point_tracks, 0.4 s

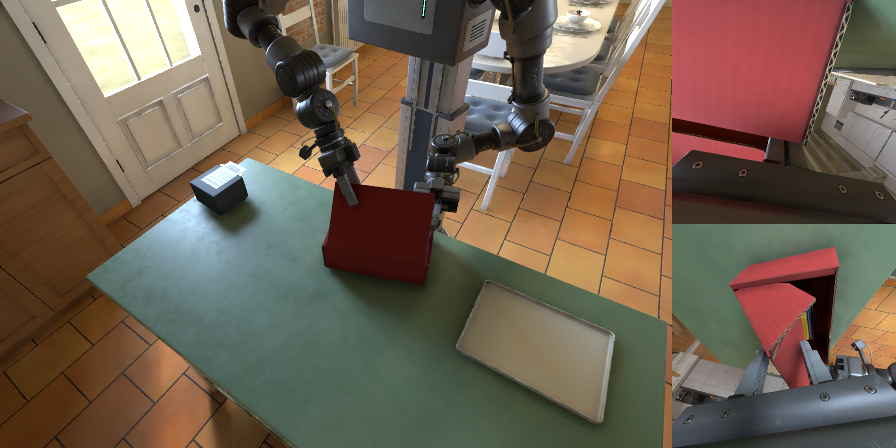R 45 -67 819, 41 86 29, 32 -44 84, 45. L 221 1 821, -30 72 -63, 95 17 -27, 3. Camera 1509, -6 -70 -71
0: (333.2, 146.5, 0.784)
1: (350.4, 199.7, 0.791)
2: (358.0, 189.4, 0.846)
10: (435.8, 189.8, 0.897)
11: (434.6, 224.5, 0.818)
12: (424.4, 222.8, 0.825)

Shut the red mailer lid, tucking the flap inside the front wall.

0: (333.5, 148.4, 0.787)
1: (350.5, 201.2, 0.796)
2: (358.0, 190.9, 0.849)
10: (436.1, 189.2, 0.896)
11: (436.7, 224.2, 0.817)
12: (421.8, 221.5, 0.826)
